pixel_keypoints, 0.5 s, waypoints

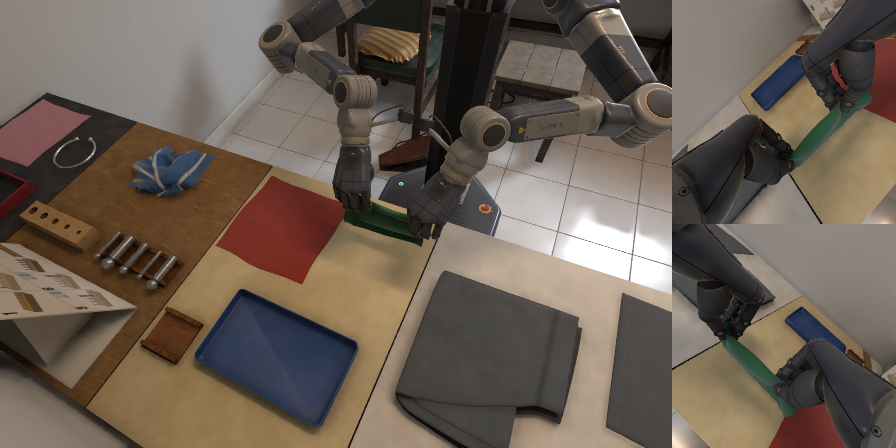R 66 -41 882, 19 62 76, -21 78 -59, 0, tips 15 37 124, 22 51 126, 3 48 126, -13 53 121, -28 49 109. L 172 4 846, -1 55 84, 69 -60 40, 0, tips 15 -38 124, 23 -51 126, 4 -51 125, -12 -47 122, -27 -49 109. Base. Camera 800, -9 -58 -81

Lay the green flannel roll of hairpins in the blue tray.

R519413501529467501527478501t502522491i498486494m501493496r500499500l500501500 L590451502581499501575507502t502478491i497514494m500506497r500500500l500499500 B579438498
